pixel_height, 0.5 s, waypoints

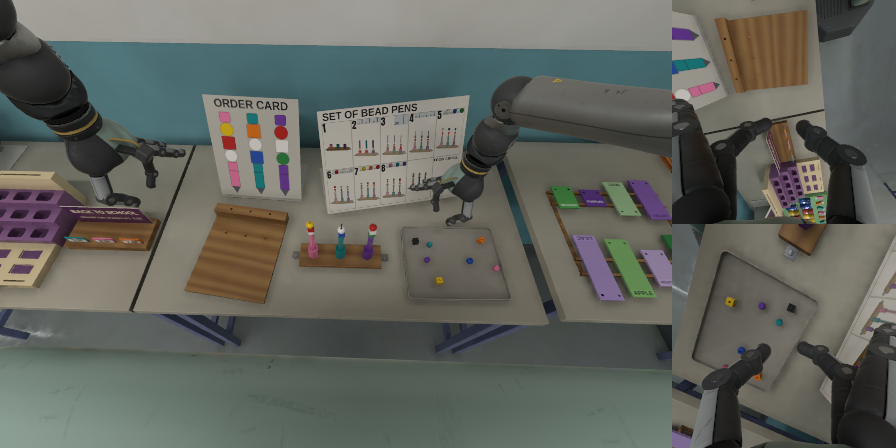R 275 624 410, -13 98 -12, -51 3 86, 30, tips 0 -24 145, 23 100 131, 0 23 147, -23 102 129. L -362 434 336, 1 100 0, -33 0 -94, 27, tips 0 23 144, 23 -100 131, 0 -22 146, -23 -102 129. Base. Head 2 59. Camera 768, 0 86 52, 100 0 0

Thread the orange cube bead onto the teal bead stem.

R487231061503493502500t500500500i500503497m500500500r500500500 L140189334500500500501t500500500i500498498r500500500 B500500500
